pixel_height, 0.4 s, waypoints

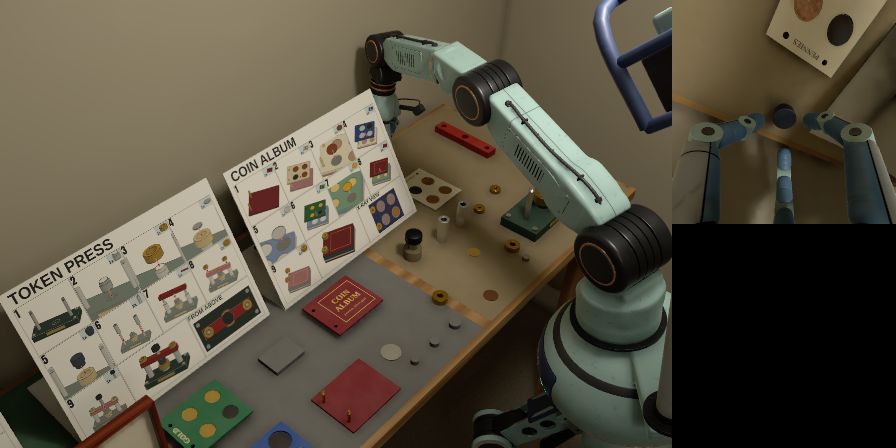R 94 1066 1545, -5 100 -6, -68 -8 -73, 50, tips 0 -33 146, 29 17 147, -28 16 147. Base. Camera 1132, 0 65 76, 100 0 0

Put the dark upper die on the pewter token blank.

R375159026500499500499t500500500i501499500m500500500
